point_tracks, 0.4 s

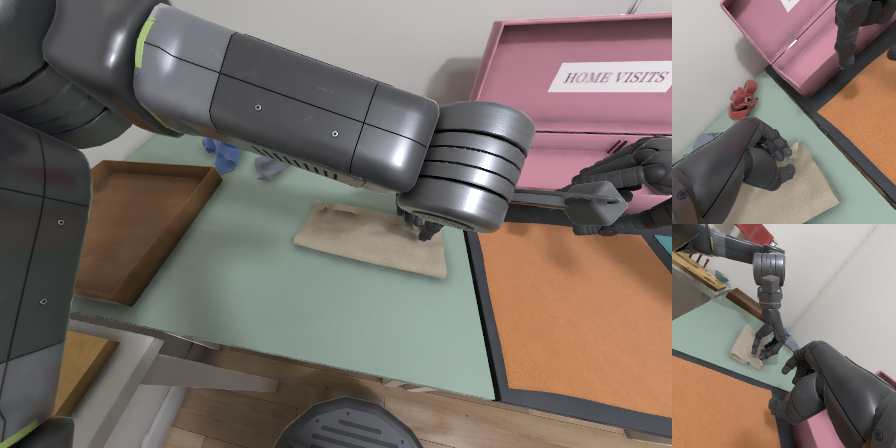R 302 -11 288, -38 38 84, -82 -57 -11, 25, tips 15 19 124, 15 75 125, 6 43 74, -10 40 66, -22 39 59. L 146 6 367, 7 61 79, -30 77 -57, 11, tips 15 -34 124, 21 -60 126, 4 -60 126, -13 -61 122, -28 -63 109. Base. Head 12 32. Camera 1115, -7 -61 -79
0: (753.3, 154.8, 0.186)
1: (582.6, 224.3, 0.290)
2: (558.2, 204.3, 0.285)
3: (0.015, 0.019, 0.124)
4: (0.015, 0.075, 0.125)
5: (0.006, 0.043, 0.074)
6: (-0.010, 0.040, 0.066)
7: (-0.022, 0.039, 0.059)
10: (447.9, 167.6, 0.272)
11: (423.3, 234.2, 0.358)
12: (424.8, 219.3, 0.376)
13: (0.015, -0.034, 0.124)
14: (0.021, -0.060, 0.126)
15: (0.004, -0.060, 0.126)
16: (-0.013, -0.061, 0.122)
17: (-0.028, -0.063, 0.109)
base: (0.000, 0.000, 0.000)
head: (0.202, 0.550)

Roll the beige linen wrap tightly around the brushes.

0: (753.3, 155.1, 0.187)
1: (582.7, 224.3, 0.290)
2: (558.5, 204.4, 0.285)
7: (-0.021, 0.039, 0.059)
10: (443.7, 177.5, 0.286)
11: (421.0, 239.5, 0.372)
12: (422.5, 224.7, 0.390)
13: (0.015, -0.033, 0.125)
15: (0.004, -0.061, 0.126)
